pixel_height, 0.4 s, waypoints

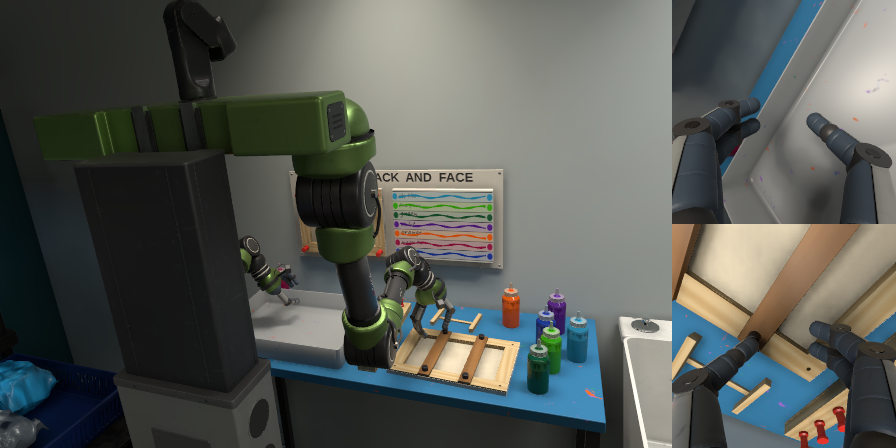R 208 761 1315, 4 100 2, -96 4 -26, 50, tips 0 -34 145, 12 33 147, -12 32 146. L -209 718 1554, 52 64 56, 14 59 -80, 46, tips 0 32 145, 12 -31 147, -12 -31 147. Base. Camera 805, -3 30 95, 100 10 0

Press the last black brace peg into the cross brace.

R432326048498501504496t500503501i500495499m500496500 L294290087500500500501t500500500i500500499m500500499 B500499500
